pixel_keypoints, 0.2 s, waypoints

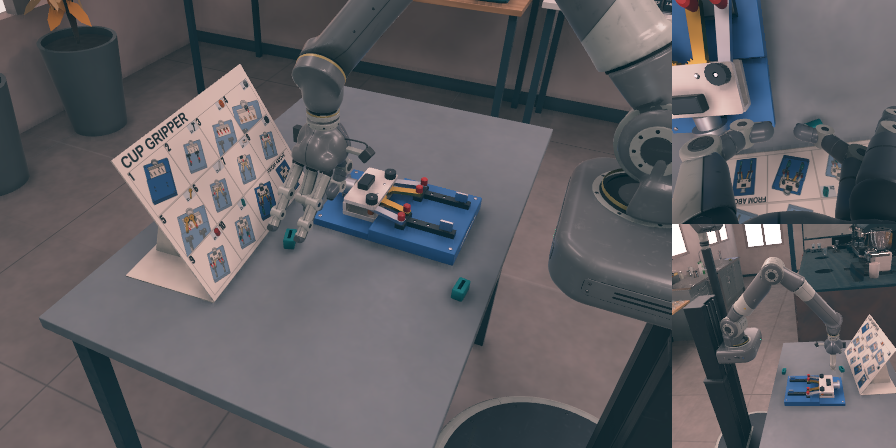R -23 -43 1142, 0 79 62, -55 52 -66, 24, tips 0 -25 158, 30 124 157, 0 22 160, -30 124 157. Base. Camera 750, 0 -79 -61

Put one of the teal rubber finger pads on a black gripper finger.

R469400496475467500466489492t500499500i500500500m500500501r500500500 B500500500
